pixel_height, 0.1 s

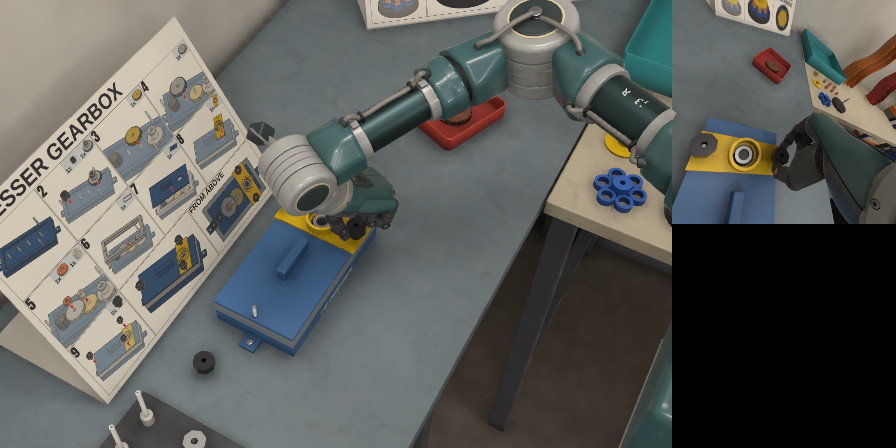R 28 965 737, 0 100 0, 78 0 63, 12, tips 15 28 124, 16 66 125, 7 45 63, -10 43 56, -22 42 51. Base. Camera 1043, 0 79 61, 100 0 0

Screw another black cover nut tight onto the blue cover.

R354225077500479500502t500498500i500501500m500499501r500500500l500500500 B500500500
